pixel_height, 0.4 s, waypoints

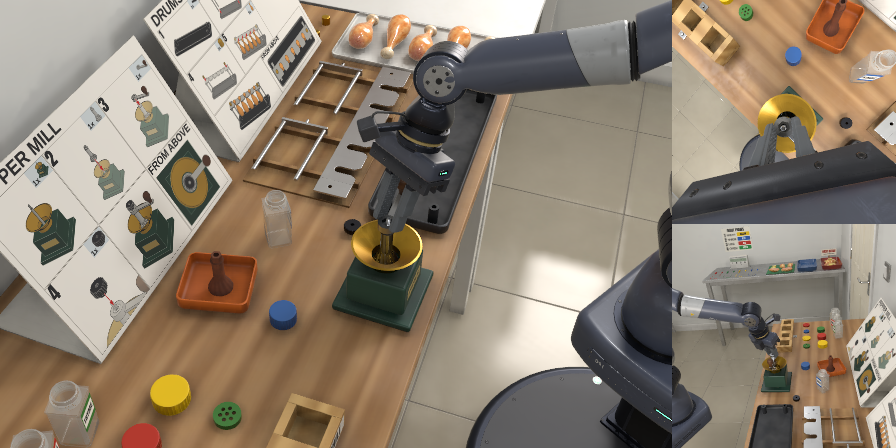R 79 814 834, -28 93 -22, -62 0 78, 24. Camera 976, 0 70 71, 100 0 0

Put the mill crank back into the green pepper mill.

R389218157500500500476
